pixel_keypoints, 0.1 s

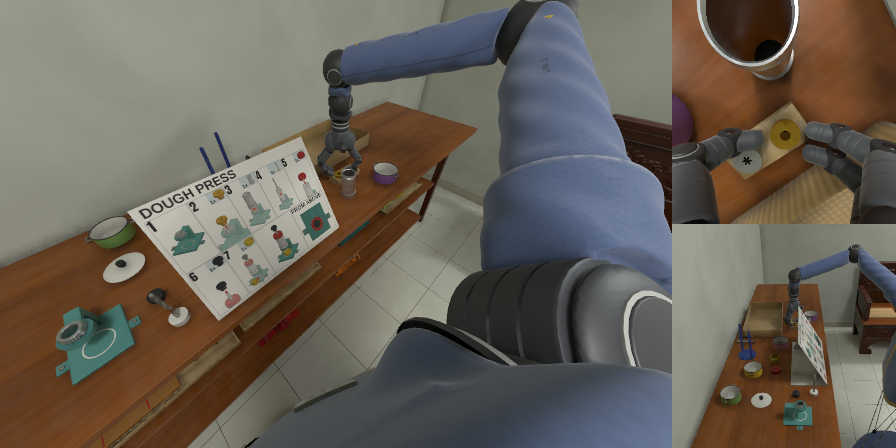R 14 -207 902, 0 69 73, -100 6 -5, 46, tips 0 -35 159, 15 34 161, -15 34 161. Base. Camera 1353, 0 -69 -73

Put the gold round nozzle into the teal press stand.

R503382504512423505492424504t500500500i500500500m500500500 B500500500
